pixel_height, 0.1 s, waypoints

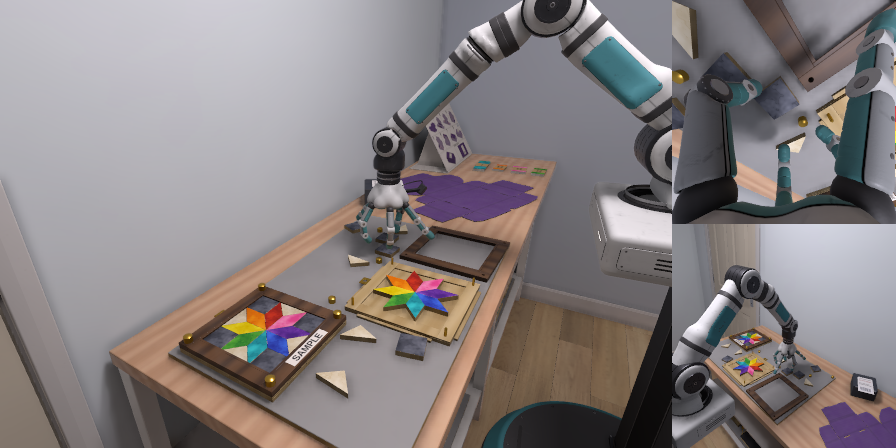R 124 450 952, 0 100 -1, -59 -1 -81, 89, tips 0 -53 147, 109 -35 132, 31 42 146, -31 43 147, -113 -37 129. Base. Camera 520, -1 40 92, 100 3 0

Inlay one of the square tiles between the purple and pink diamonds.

R386233068500499500501t500500500i504499496m500500500r500501500l500500501 B499500500
